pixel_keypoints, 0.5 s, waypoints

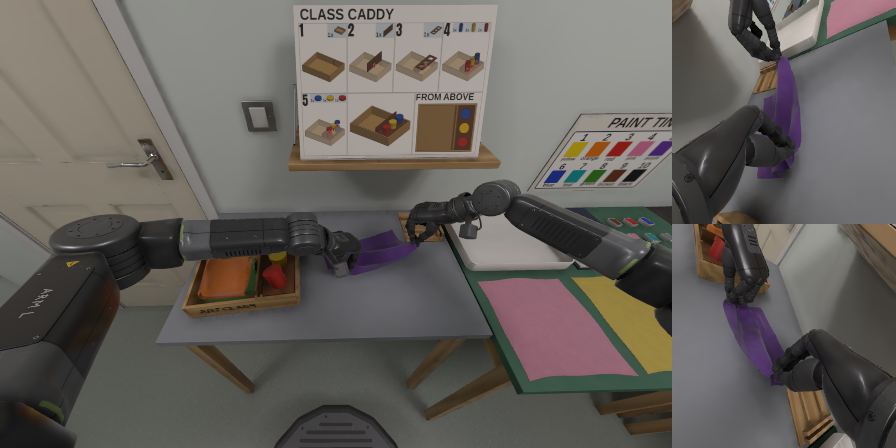R 218 40 642, -5 67 74, -82 -45 35, 0, tips 15 39 126, 25 48 125, 6 49 127, -10 43 56, -22 42 51. L 32 117 637, 3 70 72, -79 46 -41, 0, tips 13 -40 125, 23 -47 125, 6 -50 126, -10 -43 56, -22 -42 51. Base. Head 0 42. Camera 611, 0 -72 -70

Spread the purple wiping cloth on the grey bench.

R597470487582518496575513493t501517494i497494498m499491495r500500500l500500500 L506502436505551448510544449t503482494i499503499m499508496r500500500l500500500
